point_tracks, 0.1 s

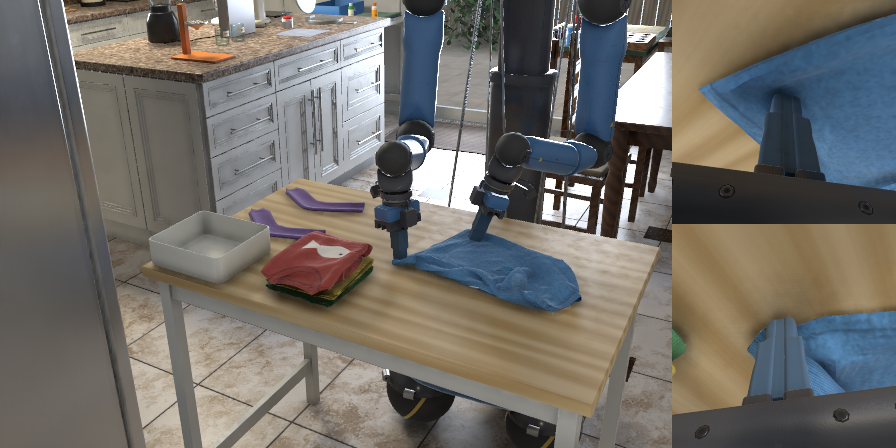R 144 70 1556, 9 94 32, 79 -27 55, 0. L 329 26 1634, -28 86 44, 3 46 -89, 0. Base. Camera 1505, -3 -91 -41
0: (395.8, 203.2, 1.518)
1: (396.0, 255.5, 1.551)
2: (402.6, 252.9, 1.562)
10: (494.3, 189.3, 1.582)
11: (475.9, 236.1, 1.626)
12: (474.1, 232.1, 1.643)
base: (0.000, 0.000, 0.000)

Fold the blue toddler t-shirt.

0: (396.1, 203.0, 1.516)
1: (393.5, 256.3, 1.546)
2: (405.0, 251.7, 1.565)
10: (494.3, 189.8, 1.582)
11: (475.9, 236.6, 1.626)
12: (474.2, 232.5, 1.644)
